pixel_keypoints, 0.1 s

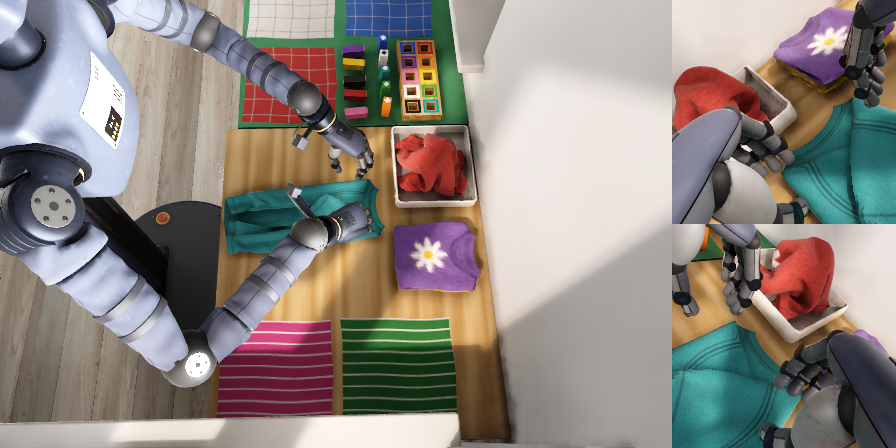R 21 -5 1237, -5 18 98, 87 -48 13, 34, tips 15 22 124, 21 71 125, 4 71 125, -13 72 122, -28 74 109. L 31 -128 1288, 0 55 84, -97 -22 15, 33, tips 15 -23 124, 21 -71 126, 4 -71 125, -12 -72 121, -28 -73 110. Base. Camera 1985, 1 -37 -93

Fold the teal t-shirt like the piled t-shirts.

R522482515507504514530488513t500500501i500500500m500500501r500500500l500500500 L517378510506425508527430509t500500500i500500500m500500500r500500500l500500500 B500500500
